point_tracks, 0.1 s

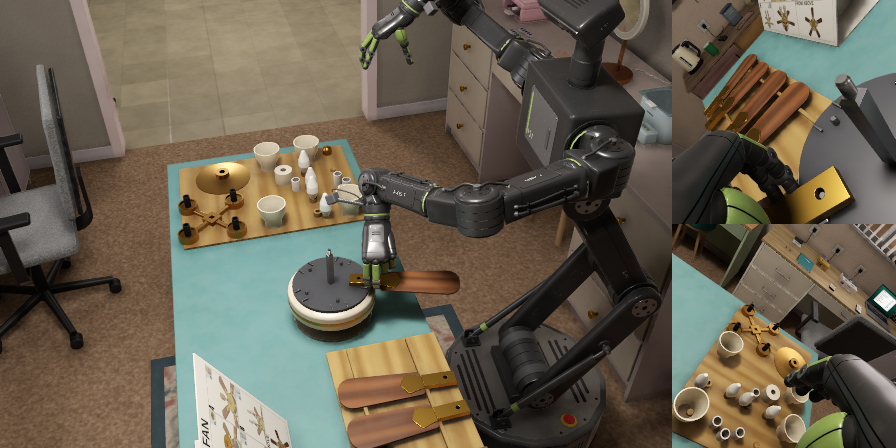R 134 -419 1761, 3 78 63, -99 10 -7, 96, tips 15 -12 123, 21 106 124, 4 106 125, -13 107 122, -28 104 102. L 85 125 1585, 7 79 61, 4 -62 79, 23, tips 14 -27 124, 24 -65 125, 5 -66 125, -9 -41 58, -20 -38 54. Base. Camera 1220, -4 -78 -63
0: (387.3, 16.3, 1.686)
1: (408.7, 59.3, 1.765)
2: (364.4, 63.0, 1.757)
3: (0.015, -0.012, 0.123)
4: (0.021, 0.106, 0.124)
5: (0.004, 0.106, 0.125)
6: (-0.013, 0.107, 0.122)
7: (-0.028, 0.104, 0.102)
10: (369.5, 236.6, 1.512)
11: (371.4, 270.2, 1.602)
12: (371.5, 282.9, 1.568)
13: (0.014, -0.027, 0.124)
14: (0.024, -0.065, 0.125)
15: (0.005, -0.066, 0.125)
16: (-0.009, -0.041, 0.058)
17: (-0.020, -0.038, 0.054)
base: (0.000, 0.000, 0.000)

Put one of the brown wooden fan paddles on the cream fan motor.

0: (387.1, 16.5, 1.686)
1: (408.6, 59.4, 1.766)
2: (364.3, 63.2, 1.757)
10: (370.8, 237.2, 1.514)
11: (371.6, 273.1, 1.599)
12: (371.8, 281.3, 1.576)
13: (0.021, -0.069, 0.103)
14: (0.021, -0.042, 0.116)
15: (0.005, -0.045, 0.115)
16: (-0.010, -0.041, 0.058)
17: (-0.019, -0.038, 0.054)
